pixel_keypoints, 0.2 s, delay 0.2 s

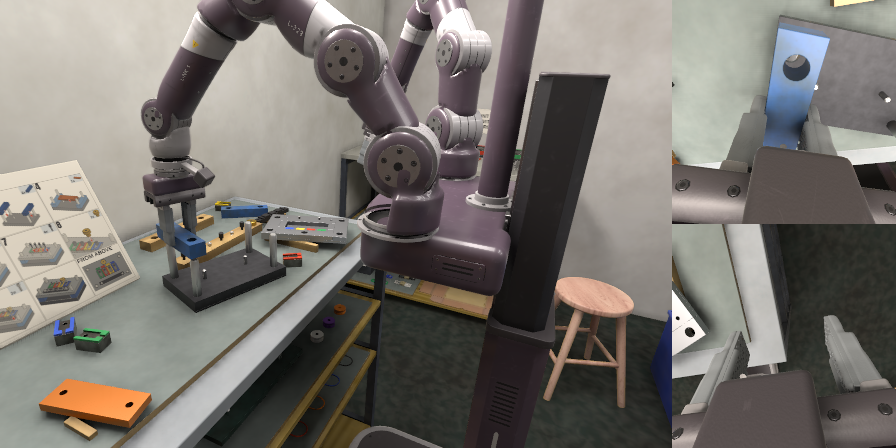R 97 -201 1249, -30 84 46, 43 -31 85, 70. L -301 22 789, -4 93 36, 70 -23 67, 32. Base. Camera 462, 3 -93 -36

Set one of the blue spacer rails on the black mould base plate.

R544344500 L339444507356529504335538511
